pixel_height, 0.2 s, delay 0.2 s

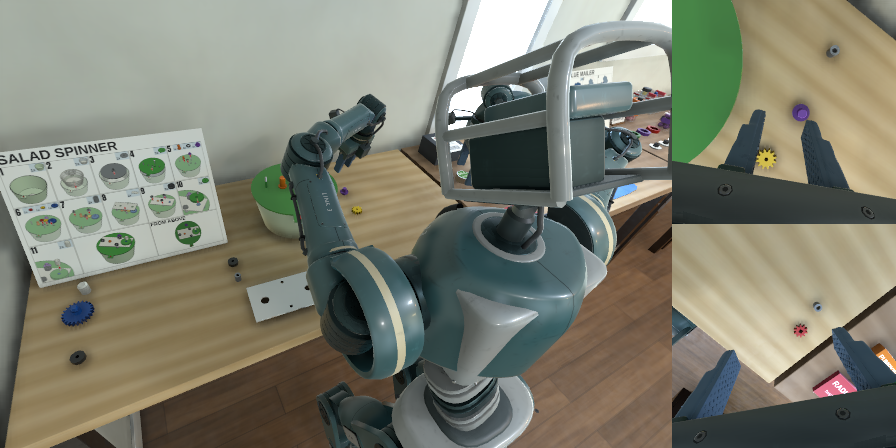R 395 492 779, 0 100 0, 6 0 100, 87. L 70 562 870, -24 95 22, 67 -1 75, 36. Base. Camera 695, 6 68 73, 100 -9 0

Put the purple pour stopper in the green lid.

R465170203 L346178072506539508500 B500500500
